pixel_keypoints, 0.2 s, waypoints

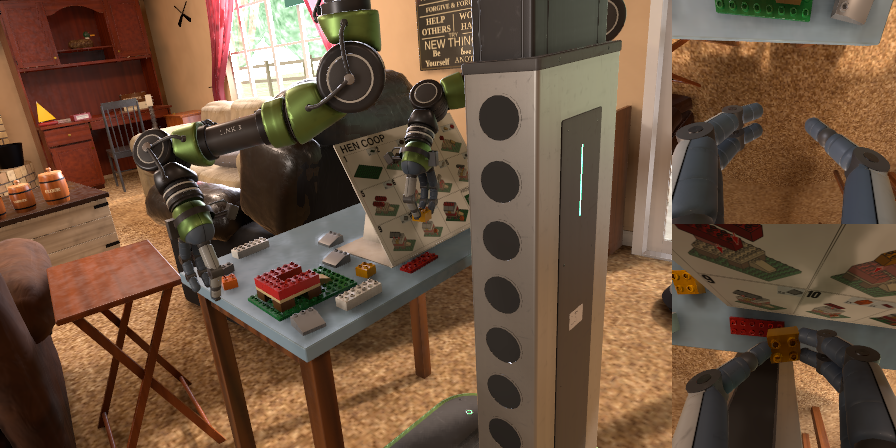R 189 -32 1090, 13 93 33, 59 -34 73, 25, tips 0 -21 144, 12 21 147, -12 21 146. L -221 107 848, 13 94 33, 60 19 -78, 43, tips 0 30 146, 12 -29 146, -12 -29 147. Base. Camera 462, -13 -94 -33

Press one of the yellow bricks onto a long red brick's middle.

R577395495578478500584471490t500528487i500472488m500472488 L356495500379600497364583502t500500500i500500500m500500500
